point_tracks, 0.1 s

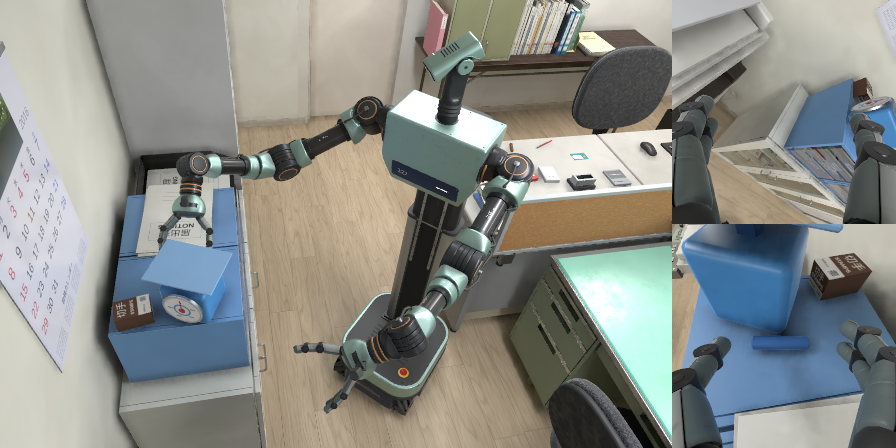R -415 67 1394, -3 99 -17, -99 -6 -15, 106, tips 0 -62 146, 12 61 147, -12 61 147. L -47 348 1148, -86 45 24, -47 -88 -5, 126, tips 0 75 145, 12 -74 147, -12 -74 147. Camera 1390, 6 -70 -71
0: (188.4, 204.6, 1.415)
1: (208.1, 248.3, 1.404)
2: (161.2, 245.9, 1.385)
3: (0.000, -0.062, 0.146)
4: (0.012, 0.061, 0.147)
5: (-0.012, 0.061, 0.147)
10: (360.7, 356.1, 1.119)
11: (299.3, 348.3, 1.144)
12: (329.6, 404.0, 1.151)
13: (0.000, 0.075, 0.145)
14: (0.012, -0.074, 0.147)
15: (-0.012, -0.074, 0.147)

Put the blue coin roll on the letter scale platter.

0: (188.5, 205.6, 1.415)
1: (208.2, 249.3, 1.405)
2: (161.2, 246.9, 1.386)
10: (360.7, 356.2, 1.119)
11: (299.3, 348.4, 1.144)
12: (329.6, 404.1, 1.151)
